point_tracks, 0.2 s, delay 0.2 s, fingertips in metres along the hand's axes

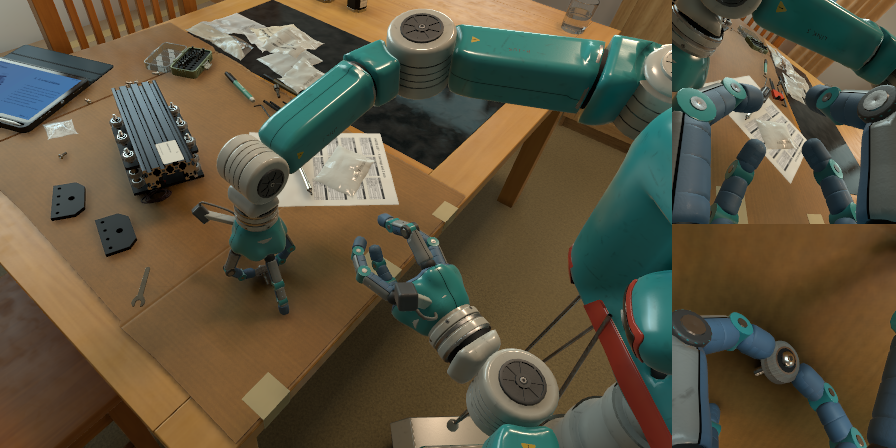R -119 76 726, -7 68 73, 86 -34 39, 19, tips 0 -17 111, 85 0 117, 0 16 111, -79 0 120. L 54 17 541, -51 -67 53, 12 -67 -73, 40, tips 0 27 123, 26 0 123, 0 -27 122, -27 0 123. Camera 602, 7 -67 -74
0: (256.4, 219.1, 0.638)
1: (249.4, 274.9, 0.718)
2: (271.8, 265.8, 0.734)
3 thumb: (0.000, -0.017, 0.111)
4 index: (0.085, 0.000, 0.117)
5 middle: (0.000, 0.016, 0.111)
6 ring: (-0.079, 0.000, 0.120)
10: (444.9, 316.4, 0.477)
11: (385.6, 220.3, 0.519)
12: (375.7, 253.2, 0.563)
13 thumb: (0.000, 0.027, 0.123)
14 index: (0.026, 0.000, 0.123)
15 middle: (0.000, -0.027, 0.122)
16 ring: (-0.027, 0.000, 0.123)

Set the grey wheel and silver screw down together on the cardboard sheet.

0: (256.6, 219.9, 0.639)
1: (248.9, 275.6, 0.719)
2: (272.5, 265.9, 0.735)
3 thumb: (0.000, -0.019, 0.111)
5 middle: (0.000, 0.018, 0.111)
10: (444.7, 316.3, 0.477)
11: (385.5, 220.2, 0.519)
12: (375.5, 253.1, 0.563)
14 index: (0.027, 0.000, 0.123)
15 middle: (0.000, -0.027, 0.123)
16 ring: (-0.026, 0.000, 0.123)
